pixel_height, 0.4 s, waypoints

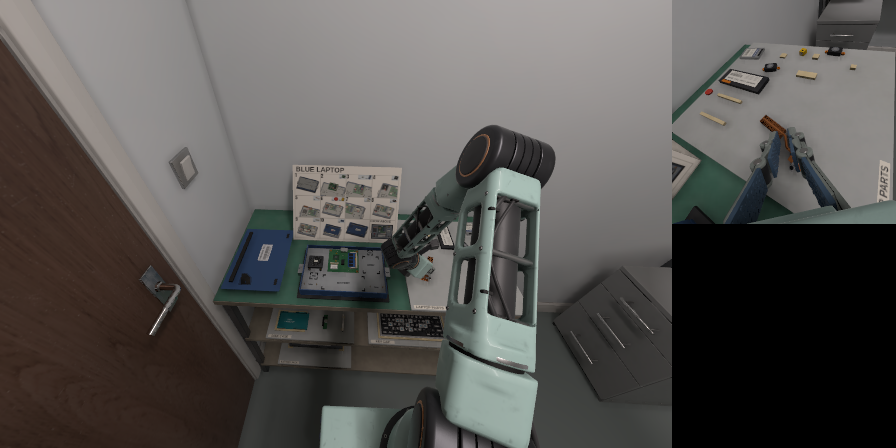R 322 708 534, 58 72 38, 55 -1 -83, 16. Base. Head 2 43. Camera 753, 0 68 73, 100 0 0

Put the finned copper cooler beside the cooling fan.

R426267042501500500484 B500500500 E501500
